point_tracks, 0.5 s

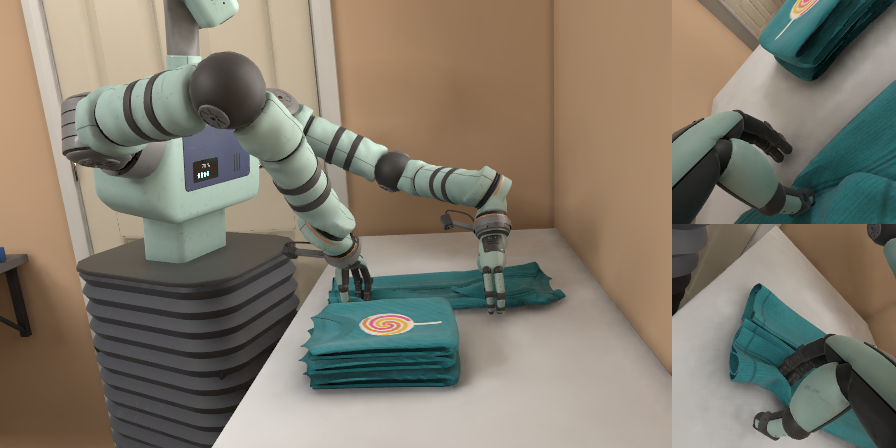R 34 144 1004, 9 97 23, 46 -25 85, 41, tips 13 13 104, 18 66 105, 3 67 105. L 269 134 952, 9 97 23, 11 -24 96, 41, tips 13 -12 104, 17 -65 105, 3 -66 105. Base. Camera 391, -9 -97 -23
0: (348.2, 238.6, 0.976)
1: (346.3, 308.1, 0.978)
2: (360.8, 295.8, 1.030)
3: (0.013, 0.013, 0.104)
4: (0.018, 0.066, 0.105)
5: (0.003, 0.067, 0.105)
10: (488.3, 233.6, 0.924)
11: (487.6, 294.1, 0.981)
12: (493.2, 307.2, 0.922)
13: (0.013, -0.012, 0.104)
14: (0.017, -0.065, 0.105)
15: (0.003, -0.066, 0.105)
base: (0.000, 0.000, 0.000)

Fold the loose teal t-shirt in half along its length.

0: (346.1, 229.2, 0.970)
1: (344.9, 299.2, 0.971)
2: (359.5, 287.4, 1.022)
5: (0.003, 0.066, 0.105)
10: (487.8, 222.9, 0.918)
11: (487.0, 284.4, 0.975)
12: (492.7, 296.9, 0.916)
13: (0.013, -0.013, 0.104)
15: (0.004, -0.065, 0.105)
